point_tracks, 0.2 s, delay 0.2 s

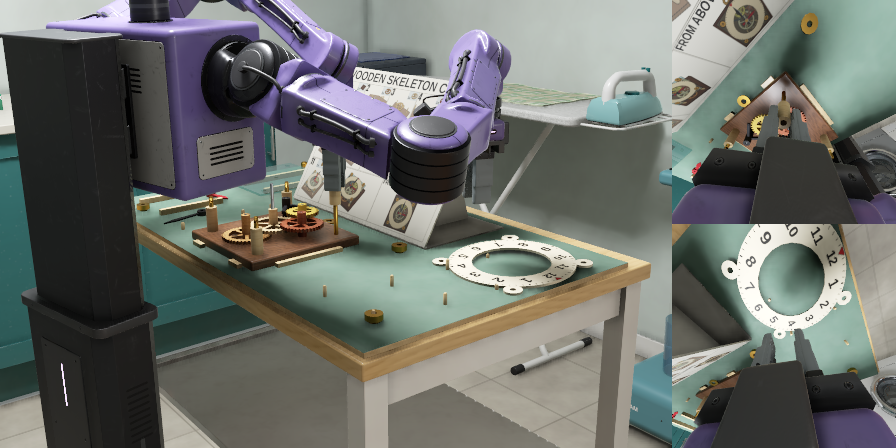R 224 -50 1379, 2 95 30, 24 29 -93, 30. L -2 -73 1499, 2 95 30, -27 29 -92, 19. Base. Camera 501, -2 -95 -30
0: (477.4, 117.2, 1.343)
1: (469.5, 187.8, 1.402)
2: (481.6, 195.7, 1.356)
10: (332.1, 112.4, 1.464)
11: (330.8, 183.8, 1.481)
12: (336.8, 178.3, 1.517)
base: (0.000, 0.000, 0.000)

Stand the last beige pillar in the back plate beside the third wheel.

10: (332.9, 135.8, 1.475)
11: (333.1, 204.9, 1.502)
12: (336.2, 201.8, 1.520)
